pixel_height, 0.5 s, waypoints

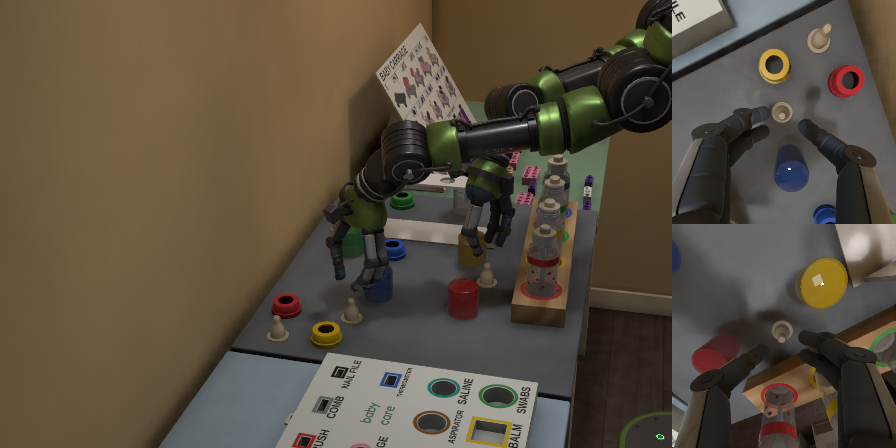R 223 753 1409, 1 100 1, 66 -1 75, 32, tips 0 -25 145, 12 24 146, -12 24 146. L -9 753 1310, -19 96 -18, -67 1 74, 31, tips 0 24 145, 12 -23 146, -12 -23 146. Base. Camera 831, -2 45 89, 100 5 0

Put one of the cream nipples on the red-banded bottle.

R486257051499500501501t500500500i500500500m500500500 L350299034499500502499t500499500i500500500m500500500 B500500500
